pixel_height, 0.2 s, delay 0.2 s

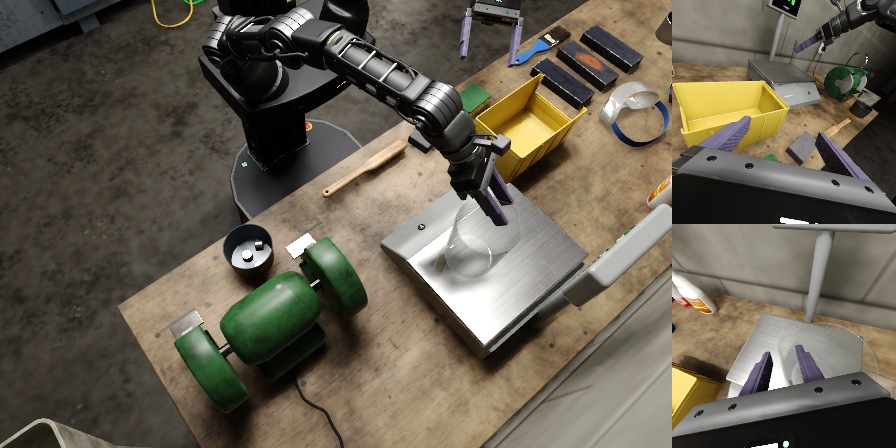R 321 814 450, 60 74 -31, -38 -8 -92, 40. L 373 868 904, -14 43 -89, -99 -12 10, 110. Camera 1044, 0 89 46, 100 0 0

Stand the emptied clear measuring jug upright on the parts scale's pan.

R491192266 L487056176500500500500
